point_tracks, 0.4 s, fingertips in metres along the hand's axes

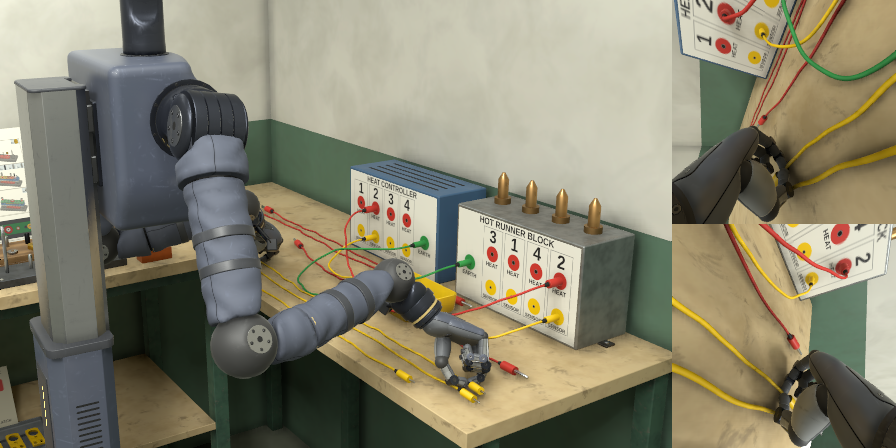R 223 273 1473, 18 96 -22, 94 -10 33, 0, tips 18 38 106, 19 52 108, 6 43 67, -9 40 59, -21 40 54. L -184 90 2078, -36 71 61, -72 20 -66, 0, tips 18 -39 106, 19 -51 108, 6 -44 67, -9 -40 60, -21 -40 54. Base. Camera 1542, 0 -96 -29
0: (454.5, 316.6, 1.499)
1: (464.3, 388.7, 1.470)
2: (475.1, 386.7, 1.476)
3 thumb: (0.018, 0.038, 0.106)
4 index: (0.019, 0.052, 0.108)
5 middle: (0.006, 0.043, 0.067)
6 ring: (-0.009, 0.040, 0.059)
7 little: (-0.021, 0.040, 0.054)
10: (272.6, 225.3, 2.005)
11: (253.0, 262.7, 2.071)
12: (259.7, 260.7, 2.084)
13 thumb: (0.018, -0.039, 0.106)
14 index: (0.019, -0.051, 0.108)
15 middle: (0.006, -0.044, 0.067)
16 ring: (-0.009, -0.040, 0.060)
17 little: (-0.021, -0.040, 0.054)
base: (0.000, 0.000, 0.000)

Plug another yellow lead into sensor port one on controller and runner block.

0: (454.3, 310.9, 1.499)
1: (465.1, 382.8, 1.470)
2: (475.6, 380.7, 1.477)
3 thumb: (0.020, 0.052, 0.097)
4 index: (0.022, 0.037, 0.098)
5 middle: (0.006, 0.045, 0.063)
6 ring: (-0.010, 0.041, 0.057)
7 little: (-0.021, 0.041, 0.052)
10: (273.5, 222.3, 2.003)
11: (253.8, 259.5, 2.070)
12: (260.6, 257.7, 2.083)
13 thumb: (0.020, -0.054, 0.097)
14 index: (0.022, -0.036, 0.098)
15 middle: (0.006, -0.045, 0.063)
16 ring: (-0.010, -0.041, 0.057)
17 little: (-0.021, -0.041, 0.052)
